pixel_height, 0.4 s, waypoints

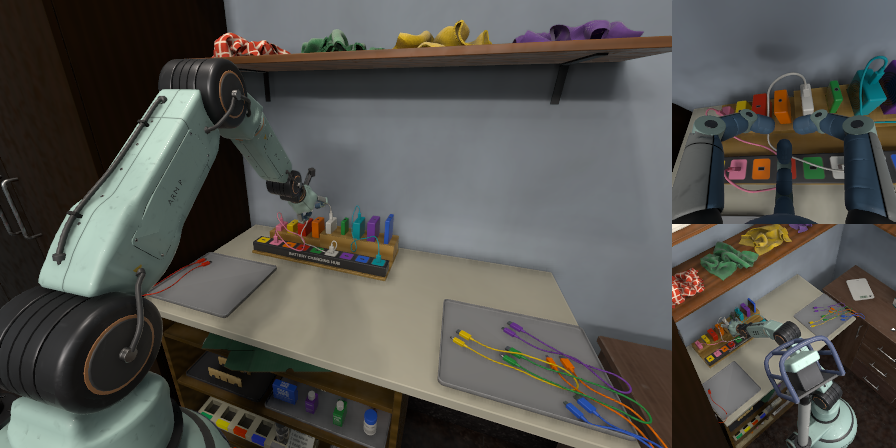R -83 366 986, 22 58 78, 60 55 -58, 23, tips 0 -20 133, 17 10 133, -17 10 133. Base. Camera 551, 0 40 92, 100 0 0

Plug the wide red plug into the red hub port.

R295211174472455466501t500500500i500500500m500500500 B500500500
